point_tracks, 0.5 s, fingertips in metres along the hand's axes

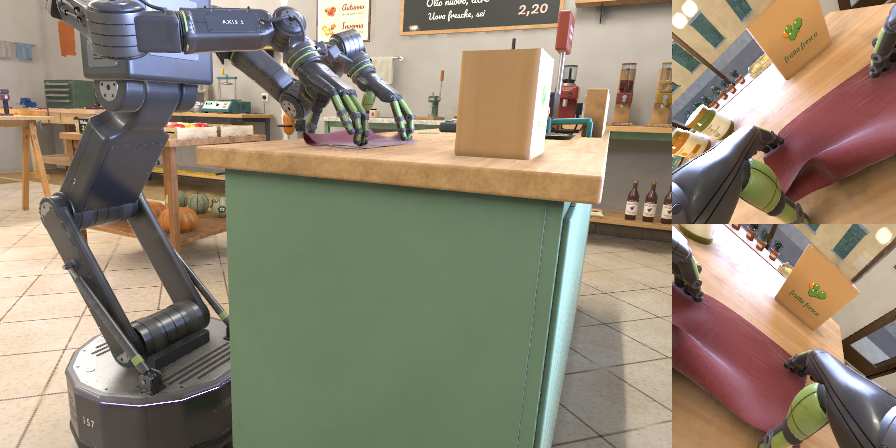R -1 -168 945, -3 97 25, 88 14 -46, 96, tips 15 -11 123, 21 105 124, 4 105 126, -13 106 121, -27 101 104. L 103 -206 1123, -3 97 23, -88 -13 45, 96, tips 15 12 123, 21 -105 125, 4 -106 125, -12 -106 121, -28 -104 103. Camera 948, 2 -97 -23
0: (336.3, 70.6, 0.916)
1: (308.9, 134.1, 0.971)
2: (361.9, 137.5, 0.918)
3 thumb: (0.015, -0.011, 0.123)
4 index: (0.021, 0.105, 0.124)
5 middle: (0.004, 0.105, 0.126)
6 ring: (-0.013, 0.106, 0.121)
7 little: (-0.027, 0.101, 0.104)
10: (382.7, 78.4, 1.095)
11: (357.2, 131.8, 1.149)
12: (404.0, 134.3, 1.097)
13 thumb: (0.015, 0.012, 0.123)
14 index: (0.021, -0.105, 0.125)
15 middle: (0.004, -0.106, 0.125)
16 ring: (-0.012, -0.106, 0.121)
17 little: (-0.028, -0.104, 0.103)

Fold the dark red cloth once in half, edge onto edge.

0: (335.5, 72.3, 0.917)
1: (307.5, 135.2, 0.973)
2: (360.3, 139.6, 0.921)
5 middle: (0.004, 0.102, 0.127)
7 little: (-0.029, 0.104, 0.103)
10: (382.6, 79.9, 1.096)
11: (356.3, 132.6, 1.151)
12: (403.0, 136.2, 1.099)
14 index: (0.021, -0.104, 0.125)
15 middle: (0.004, -0.102, 0.127)
17 little: (-0.028, -0.104, 0.102)
